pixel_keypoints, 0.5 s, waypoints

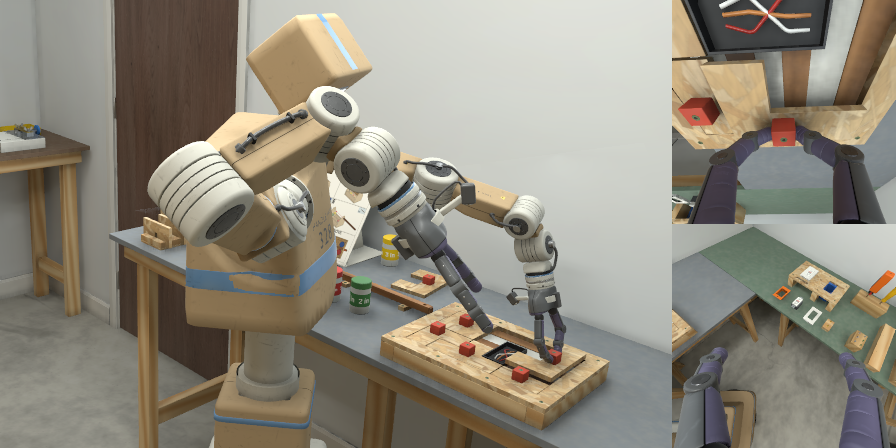R 185 101 1012, 62 77 14, -9 24 -97, 126, tips 0 -74 146, 0 74 147. L 463 277 1658, 19 98 6, 67 -17 72, 19, tips 0 18 145, 0 -18 146. Base. Camera 1675, 7 -95 -31

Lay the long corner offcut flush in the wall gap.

R584507500 L704620503716698499710703506t500481492i500528487 B500500500
